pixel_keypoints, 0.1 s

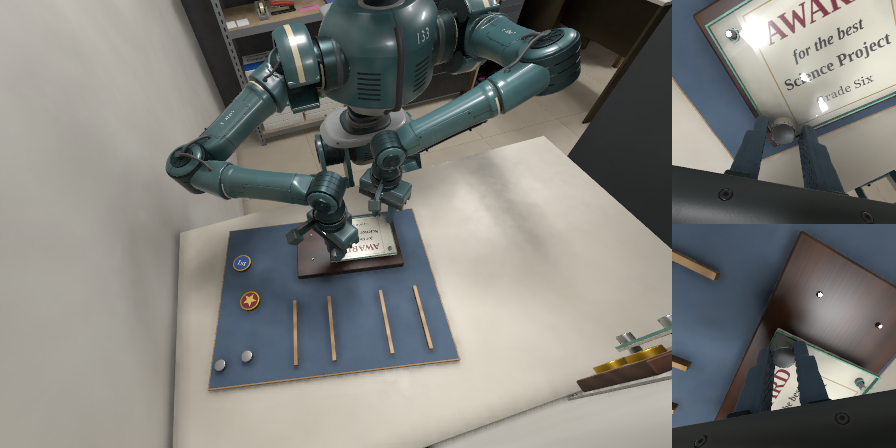R 0 64 718, 8 58 81, -70 -54 46, 20. L 119 -24 769, 8 58 81, -83 -41 38, 31. Base. Camera 685, -8 -58 -81

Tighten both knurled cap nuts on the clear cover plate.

R494494500500544505498534495 L548435500536483492556485508 B500500500
